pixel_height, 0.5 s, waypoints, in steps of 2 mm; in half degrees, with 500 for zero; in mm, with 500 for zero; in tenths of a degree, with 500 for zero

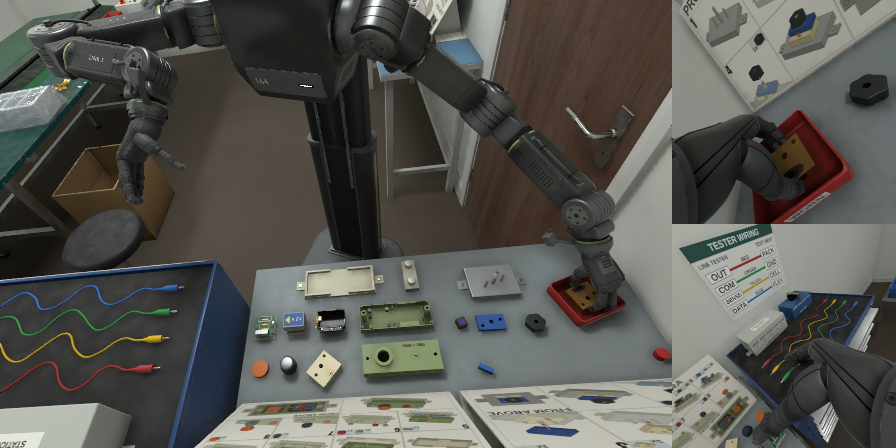R -366 373 450, 50 58 -65, -86 24 -44, 81, tips 13 -10 103, 18 89 104, 3 90 105, -11 90 102, -24 88 86. L 453 743 374, 0 100 -1, -34 1 94, 45, tips 13 -11 105, 20 -68 105, 6 -68 105, -8 -35 47, -18 -35 42. Base. Camera 1563, -10 76 65, 99 13 0

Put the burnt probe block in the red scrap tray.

R155181595 L584294410500500500508t500504500i500495500m500496500r500500500l501501501 B500500500
